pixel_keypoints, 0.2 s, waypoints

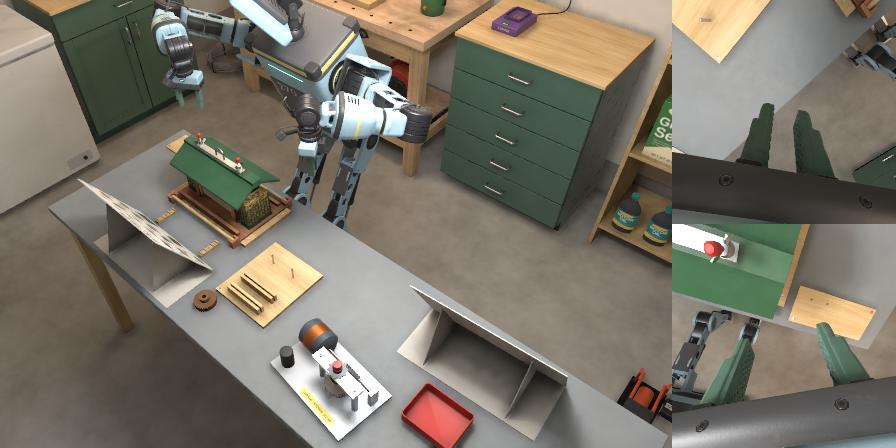R -497 -412 1983, 2 70 71, -98 -13 16, 60. L -70 -164 1732, 3 70 71, 18 -71 69, 20. Base. Camera 1440, -3 -70 -72

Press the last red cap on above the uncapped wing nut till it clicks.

R335256528353303527332300527 L473369500 B500500500
